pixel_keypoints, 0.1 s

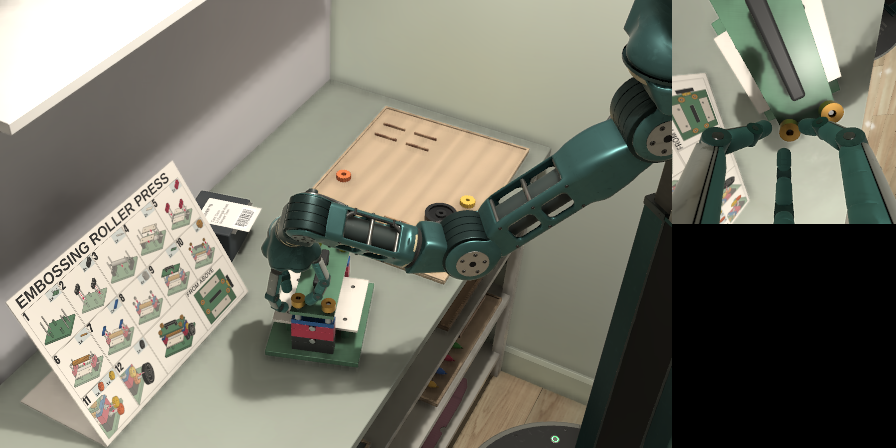R -75 124 1642, -1 76 65, 42 59 -69, 36, tips 0 -25 152, 25 14 153, -22 13 152. Base. Camera 1303, 1 -76 -65

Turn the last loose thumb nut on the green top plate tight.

R442536494438600493449628495t500500500i499499499m500500500 B500500500
